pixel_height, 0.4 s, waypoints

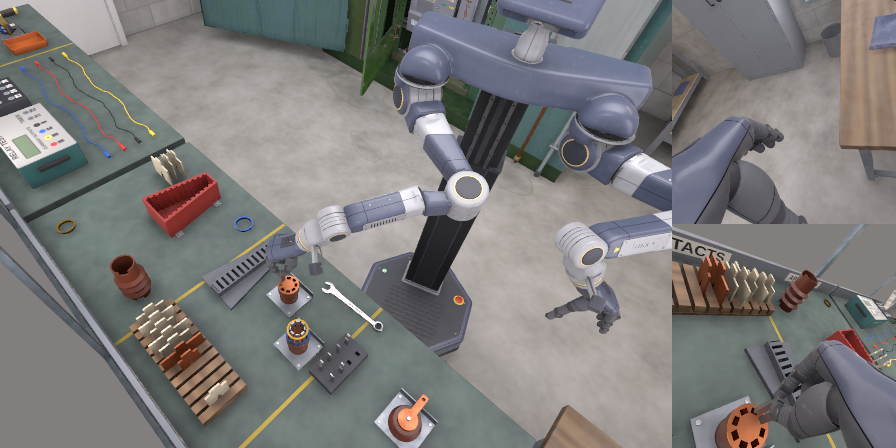R -90 912 562, -7 100 0, -100 -7 7, 0, tips 15 38 124, 16 54 126, 7 45 63, -10 43 56, -22 42 51. L 583 801 389, -9 99 -8, -98 -7 18, 96, tips 15 12 123, 21 -106 124, 4 -106 125, -13 -107 122, -28 -104 102. Base. Camera 1051, 5 78 62, 100 -6 0

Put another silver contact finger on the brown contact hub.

R279271139500500500500t501511496i502488495m500500500r500500500l500500500 L576320249500500500500 B500500500
